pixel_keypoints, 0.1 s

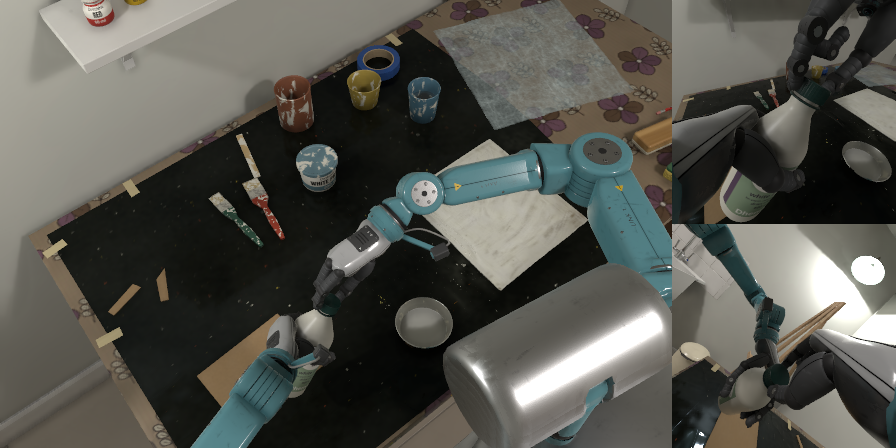R -10 121 1080, -40 76 51, -70 11 -70, 14, tips 15 28 124, 16 71 125, 6 44 67. L -28 200 1145, 61 24 76, 49 64 -59, 45, tips 15 -16 123, 21 -81 126, 4 -70 125. Camera 1222, -6 -58 -81

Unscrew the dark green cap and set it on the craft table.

R524527499496608495489614503t505541480i506458480m500500498 L435661499490691503476658496t504468494i499514500m500516493
